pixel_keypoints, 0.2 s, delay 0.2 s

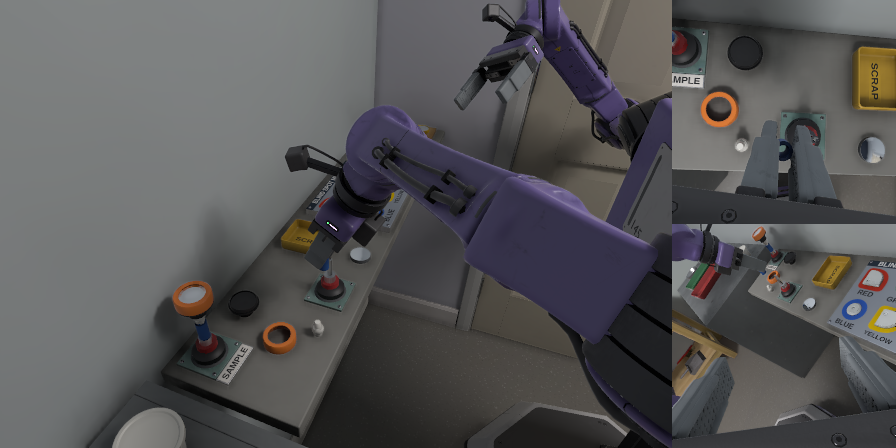R 266 -231 784, -61 77 -19, -43 -12 89, 94. L -22 41 621, -39 59 71, 48 -52 70, 15. Base. Camera 518, -1 -80 -59

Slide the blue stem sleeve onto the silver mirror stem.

R679242500 L523438546494507539484523547 B500500500
